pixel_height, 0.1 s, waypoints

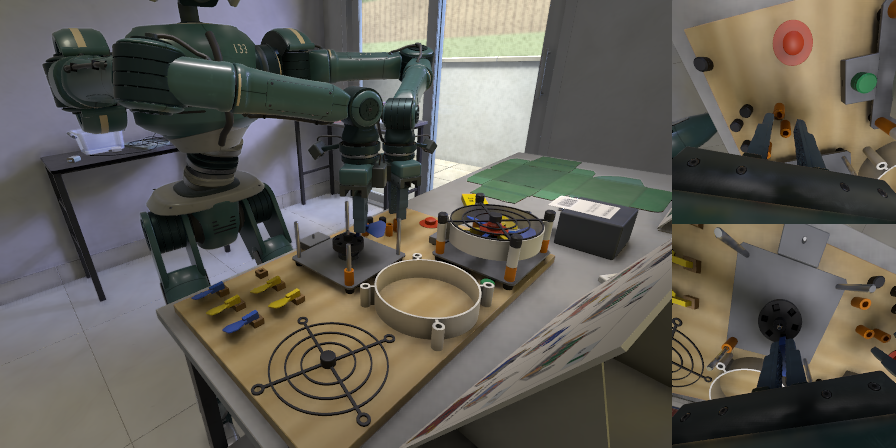R 34 290 625, 0 100 0, 27 0 96, 7. L 123 325 761, 0 100 0, 30 0 -95, 28. Base. Camera 394, -2 42 91, 100 4 0

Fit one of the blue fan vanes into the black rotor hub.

R360226099500500500493 L396210070500500500500 B500500500
